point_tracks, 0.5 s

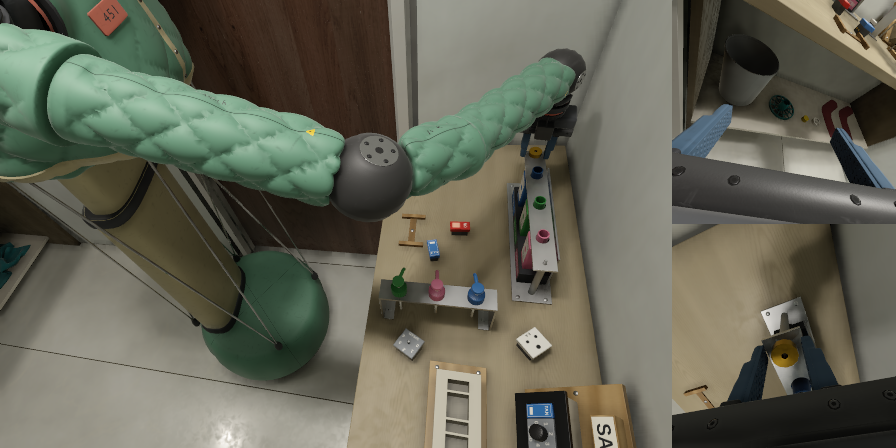R 458 -166 958, 17 58 80, 94 16 -31, 38. L -13 -120 1259, 81 58 -4, -43 55 -71, 110. Base. Camera 1693, -17 -57 -80
0: (546.9, 109.2, 0.862)
1: (520.7, 149.3, 0.967)
2: (548.2, 152.0, 0.949)
10: (298.6, 160.4, 1.264)
11: (320.9, 194.2, 1.213)
12: (339.8, 173.4, 1.305)
base: (0.000, 0.000, 0.000)

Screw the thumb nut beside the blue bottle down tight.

0: (547.3, 108.9, 0.861)
1: (527.2, 157.7, 0.949)
2: (542.2, 143.4, 0.966)
10: (298.7, 160.4, 1.264)
11: (320.9, 194.2, 1.213)
12: (339.8, 173.3, 1.306)
